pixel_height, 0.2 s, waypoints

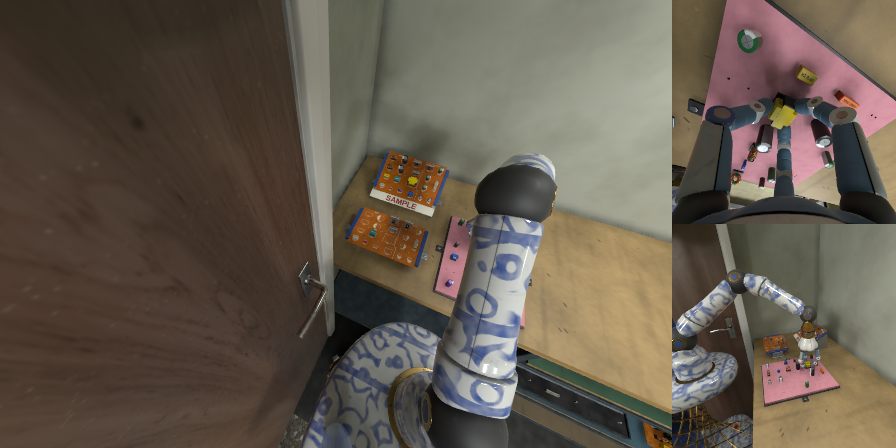R 478 653 421, -1 100 -1, 90 0 -43, 29, tips 0 -22 146, 19 11 147, -20 12 146. Base. Camera 678, 0 81 59, 100 0 0

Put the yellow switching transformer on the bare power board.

R479236025500501500484t500507497i490494495m509494496 B500501500
